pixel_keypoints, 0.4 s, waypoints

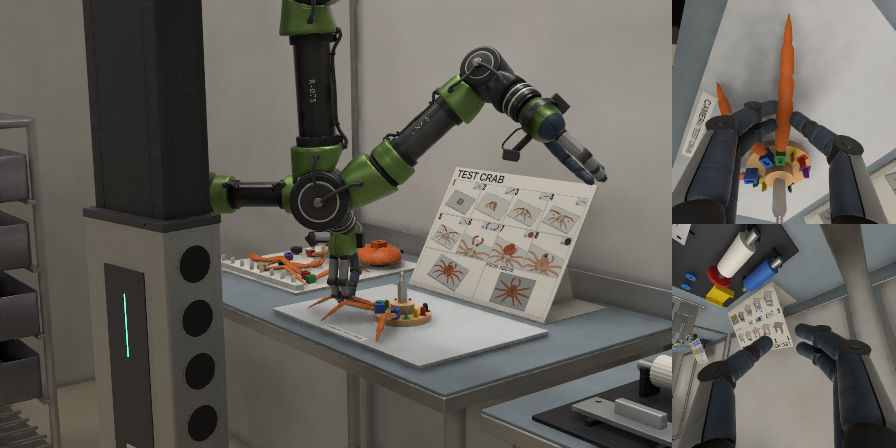R 409 -82 1526, 72 69 7, 2 -12 99, 25, tips 0 -21 145, 12 20 147, -12 21 147. L 25 144 1979, 6 97 22, 44 -22 87, 10, tips 0 14 145, 12 -13 146, -12 -13 146. Base. Camera 1436, -2 -98 -18

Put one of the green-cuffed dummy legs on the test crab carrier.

R702343500759423500752420500t500500499i500500500m500500500 L508519500514600502507607499t500504500i500497500m500497500 B500500500
